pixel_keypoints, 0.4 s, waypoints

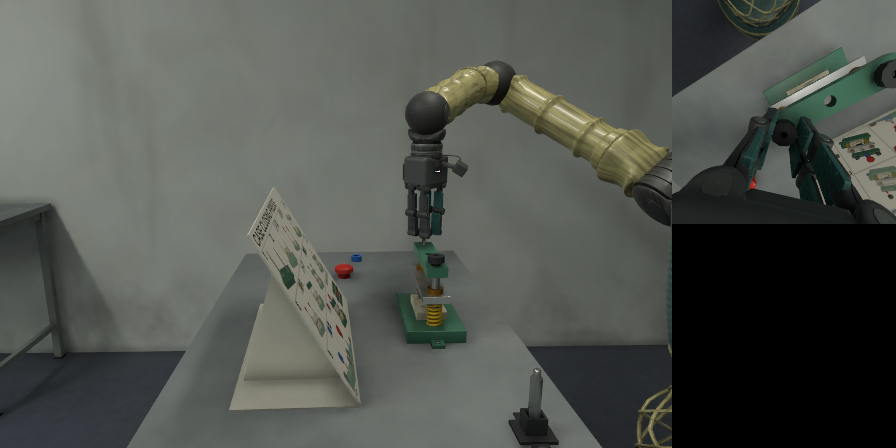R 184 5 1112, 1 97 23, -72 17 -67, 27. Camera 439, -2 -97 -22

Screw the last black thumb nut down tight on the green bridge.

R588424502591507497582510507
